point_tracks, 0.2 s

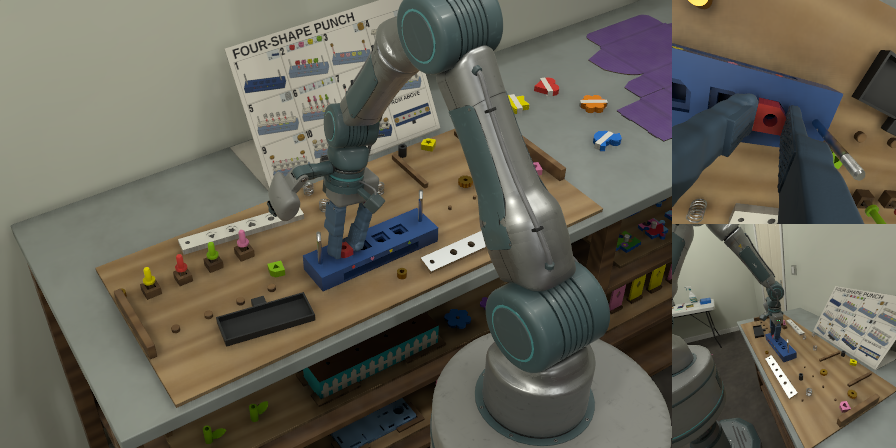R 2 44 1677, -9 84 53, -86 21 -47, 25. Base. Camera 1174, -4 -76 -65
0: (342.6, 190.2, 1.613)
1: (346.8, 244.9, 1.688)
2: (325.3, 250.3, 1.666)
base: (0.000, 0.000, 0.000)

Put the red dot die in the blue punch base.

0: (341.0, 193.9, 1.609)
1: (340.6, 248.2, 1.682)
2: (330.9, 251.0, 1.673)
